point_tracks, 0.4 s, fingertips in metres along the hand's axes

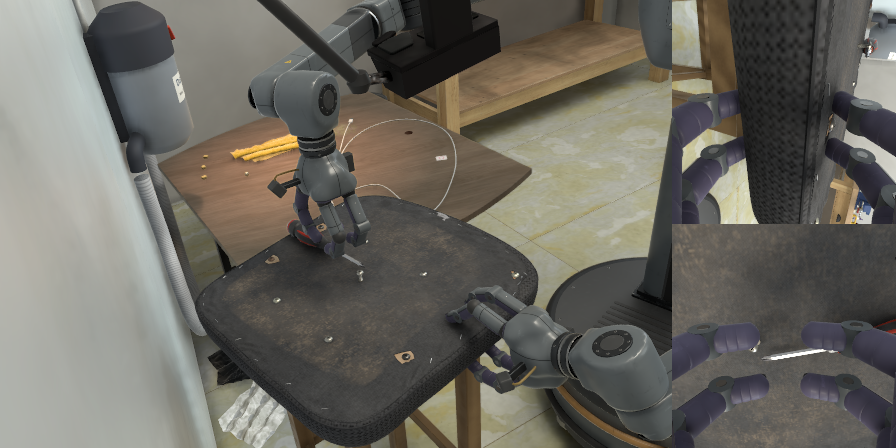R -2 34 1067, 15 85 50, -49 -38 78, 29, tips 22 -26 156, 22 22 156, -22 22 156, -22 -22 156. L 219 177 979, -49 2 87, -38 -90 -19, 63, tips 22 45 175, 22 -37 175, -22 -36 175, -22 45 175. Camera 873, -14 -83 -54
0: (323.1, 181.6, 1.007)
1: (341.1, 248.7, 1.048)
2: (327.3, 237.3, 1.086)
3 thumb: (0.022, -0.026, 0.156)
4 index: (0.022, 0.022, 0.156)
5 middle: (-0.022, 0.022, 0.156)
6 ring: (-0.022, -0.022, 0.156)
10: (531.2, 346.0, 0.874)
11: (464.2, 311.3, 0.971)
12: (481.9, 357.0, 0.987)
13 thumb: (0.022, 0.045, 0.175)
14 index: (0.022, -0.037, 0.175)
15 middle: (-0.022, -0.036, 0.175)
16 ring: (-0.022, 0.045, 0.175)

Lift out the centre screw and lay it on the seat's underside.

0: (332.6, 189.8, 0.997)
1: (349.6, 256.1, 1.041)
2: (333.2, 249.0, 1.068)
3 thumb: (0.022, -0.021, 0.154)
4 index: (0.022, 0.017, 0.153)
5 middle: (-0.022, 0.017, 0.153)
6 ring: (-0.022, -0.017, 0.153)
10: (530.4, 345.7, 0.875)
11: (465.7, 316.2, 0.974)
12: (480.5, 353.9, 0.986)
13 thumb: (0.022, 0.014, 0.166)
14 index: (0.023, 0.005, 0.159)
15 middle: (-0.021, 0.007, 0.158)
16 ring: (-0.021, -0.004, 0.160)
